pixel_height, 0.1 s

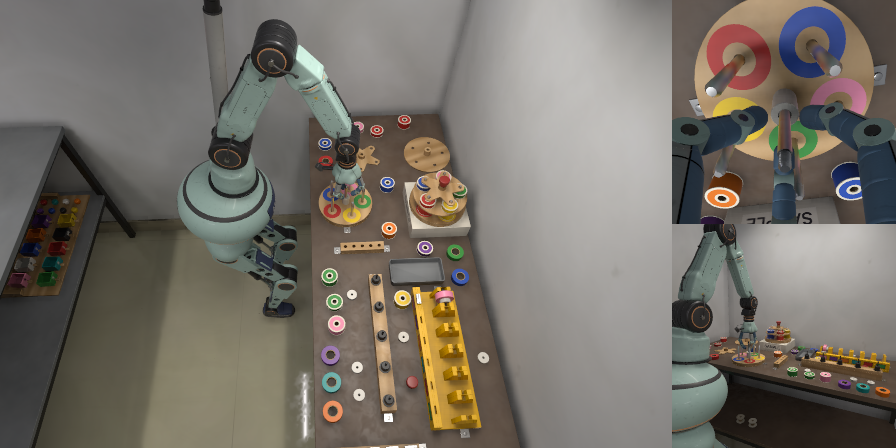R 37 1207 911, 0 100 0, 62 0 79, 30, tips 0 -23 146, 20 11 147, -20 12 146. Base. Camera 1290, 0 84 54, 100 0 0

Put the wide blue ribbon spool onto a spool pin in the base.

R346184118500500500501t500500500i501501500m499500500 B500500500
